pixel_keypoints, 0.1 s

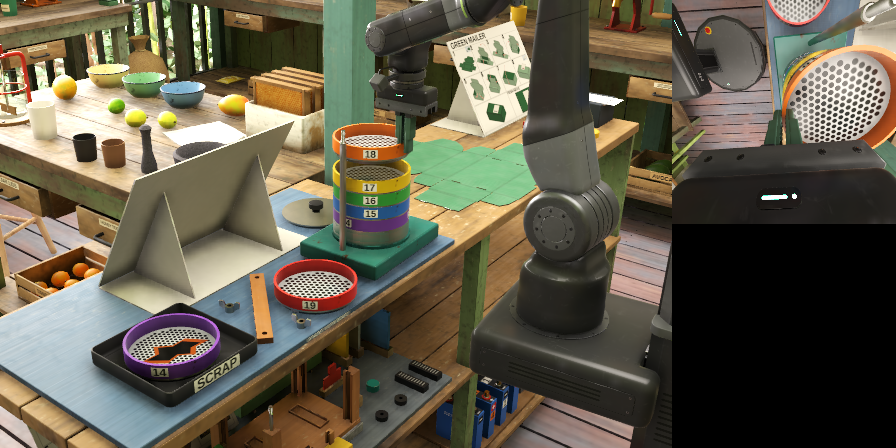R 135 -153 1596, 0 91 42, -81 -24 54, 4. Camera 796, 0 -91 -42

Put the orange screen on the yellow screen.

R569294500572385501563381499
